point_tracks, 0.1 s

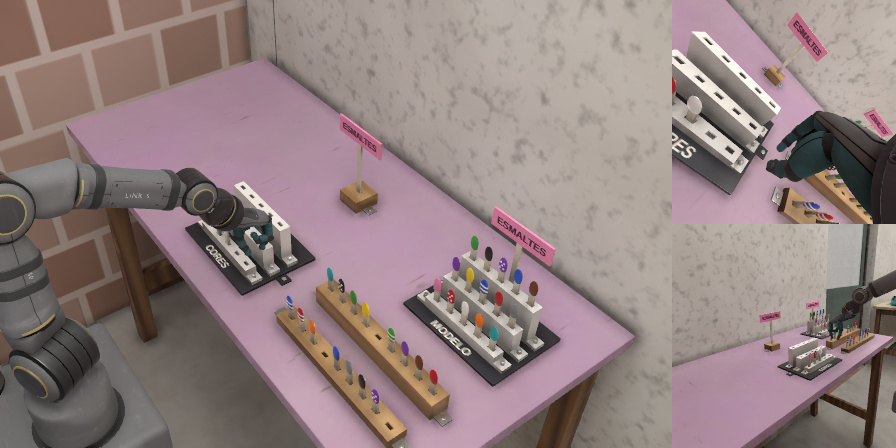R -152 44 1382, 0 75 66, 85 -35 40, 8, tips 13 25 105, 13 54 106, 5 37 61. Base. Camera 1046, 0 -75 -66
0: (249.4, 196.8, 1.303)
1: (247.4, 249.2, 1.376)
2: (260.7, 243.8, 1.388)
3: (0.013, 0.025, 0.105)
4: (0.013, 0.054, 0.106)
5: (0.005, 0.037, 0.061)
base: (0.000, 0.000, 0.000)

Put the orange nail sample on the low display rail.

0: (270.5, 221.9, 1.264)
1: (267.4, 274.6, 1.337)
2: (280.8, 268.5, 1.349)
5: (0.005, 0.037, 0.062)
